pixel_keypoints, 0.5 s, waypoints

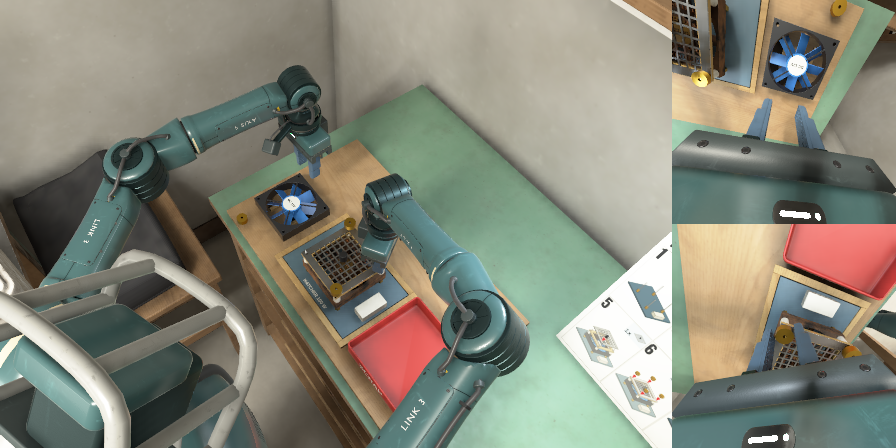R 88 67 1078, 2 53 85, -39 78 -48, 29. L -56 -119 1143, 3 54 84, -60 -66 45, 34. Base. Camera 1854, -3 -54 -84

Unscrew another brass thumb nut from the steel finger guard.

R548500501551542496537560505 L466350500 B500500500
